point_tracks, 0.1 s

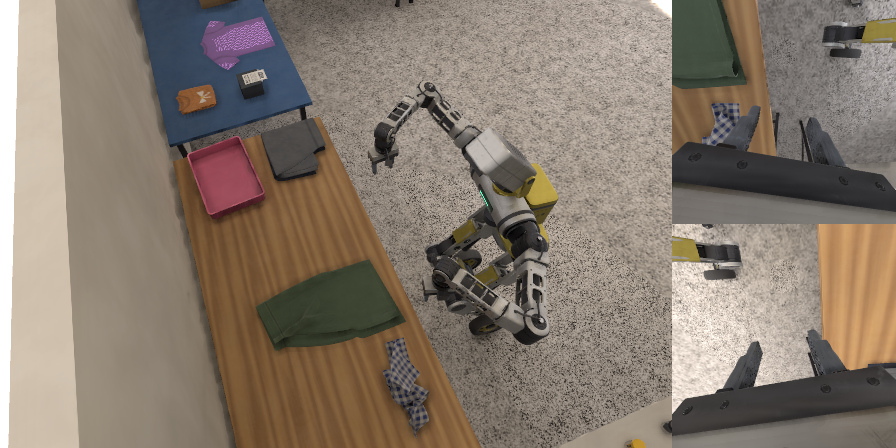R 188 -225 1810, 6 52 85, -92 36 -16, 60. L 338 245 1509, 6 52 85, 100 -8 -2, 61. Base. Camera 2393, -5 -52 -85
0: (382.4, 147.4, 1.708)
1: (390.5, 163.8, 1.816)
2: (372.5, 170.6, 1.804)
10: (440.8, 281.1, 1.407)
11: (447.7, 295.0, 1.508)
12: (423.7, 296.8, 1.510)
base: (0.000, 0.000, 0.000)

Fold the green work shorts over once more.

0: (382.5, 147.3, 1.708)
1: (390.5, 163.7, 1.816)
2: (372.5, 170.5, 1.804)
10: (440.8, 280.9, 1.407)
11: (447.7, 294.8, 1.508)
12: (423.6, 296.6, 1.510)
base: (-0.012, -0.001, 0.103)
